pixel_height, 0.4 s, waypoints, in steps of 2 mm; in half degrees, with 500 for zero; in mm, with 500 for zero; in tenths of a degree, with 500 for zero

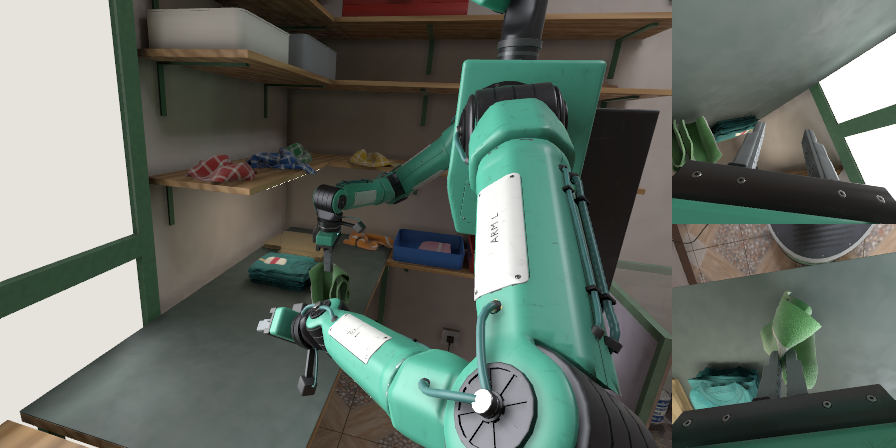R 0 424 1013, 3 99 13, -23 13 -97, 7. L -101 421 658, -56 48 68, -81 -50 -32, 46. Base. Camera 1387, 1 28 96, 100 -5 0

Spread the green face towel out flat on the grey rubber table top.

R328265480499507500499 L274330483 B500500500
